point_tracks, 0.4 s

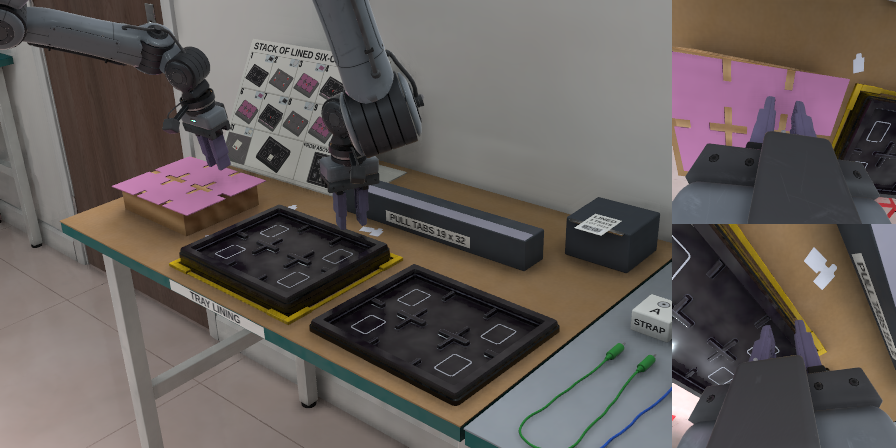R 28 -9 1587, 4 87 49, 94 -20 28, 28. L -243 -131 1798, 21 81 55, 71 26 -66, 24. Base. Camera 732, -7 -90 -42
0: (348.1, 158.2, 1.528)
1: (337.8, 220.5, 1.580)
2: (362.7, 215.2, 1.593)
10: (200.0, 108.3, 1.732)
11: (223.8, 161.8, 1.783)
12: (210.7, 157.4, 1.812)
base: (0.000, 0.000, 0.000)

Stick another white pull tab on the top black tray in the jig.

0: (355.0, 150.8, 1.558)
1: (343.8, 213.2, 1.605)
2: (364.5, 205.6, 1.630)
10: (200.0, 108.2, 1.732)
11: (223.8, 161.7, 1.783)
12: (210.7, 157.3, 1.812)
